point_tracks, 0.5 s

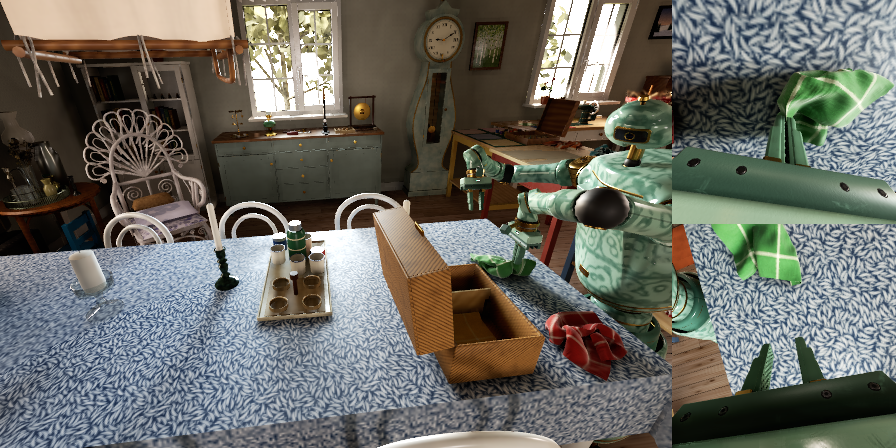R 574 -68 1297, 3 100 2, -100 3 0, 30. L 613 121 1072, 3 90 44, -10 -44 89, 2. Base. Camera 683, -3 -90 -44
0: (474.5, 177.0, 1.294)
1: (481.3, 206.1, 1.297)
2: (468.9, 206.5, 1.297)
10: (524.3, 227.3, 1.019)
11: (514.0, 257.1, 1.082)
12: (517.9, 260.6, 1.062)
base: (0.000, 0.000, 0.000)

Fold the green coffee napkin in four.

10: (530.7, 241.0, 0.993)
11: (517.8, 268.8, 1.064)
12: (521.4, 272.7, 1.047)
